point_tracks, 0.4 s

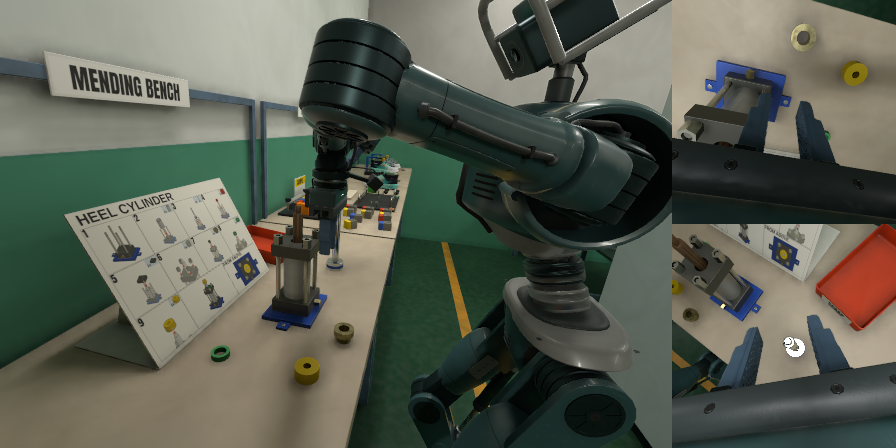R 15 -168 921, -59 81 -9, -52 -28 81, 46. L -17 43 648, -5 95 29, -25 27 -93, 26. Base. Camera 430, 5 -95 -30
0: (364.5, 131.2, 0.932)
1: (346.5, 165.7, 0.895)
2: (334.3, 162.5, 0.948)
10: (329.2, 185.4, 0.613)
11: (323.2, 248.5, 0.627)
12: (329.4, 240.7, 0.670)
base: (0.000, 0.000, 0.000)

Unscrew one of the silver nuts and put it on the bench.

0: (364.4, 131.4, 0.932)
1: (346.5, 165.8, 0.895)
2: (334.3, 162.6, 0.948)
10: (309.6, 167.0, 0.636)
11: (304.2, 228.2, 0.650)
12: (311.4, 222.0, 0.693)
